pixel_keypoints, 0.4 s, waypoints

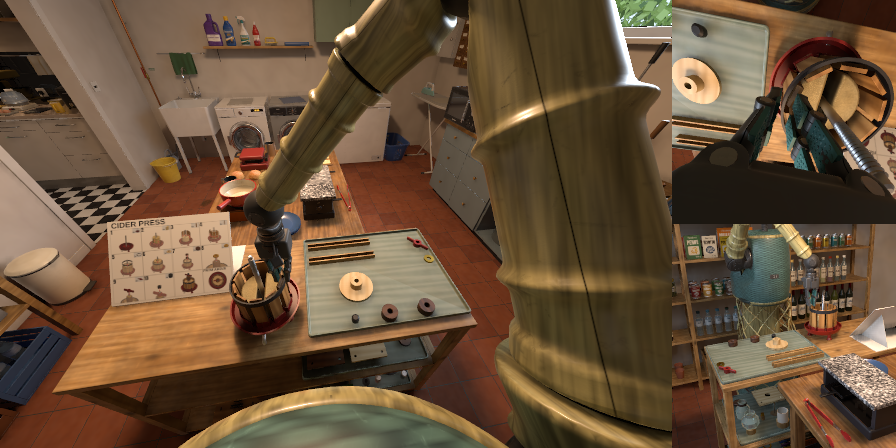R -156 138 651, 1 75 66, -100 2 -1, 18. Base. Head -8 40. Camera 739, 0 -77 -64

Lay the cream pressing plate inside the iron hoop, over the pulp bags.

R456526504468562521455562520 B500500500 E501500
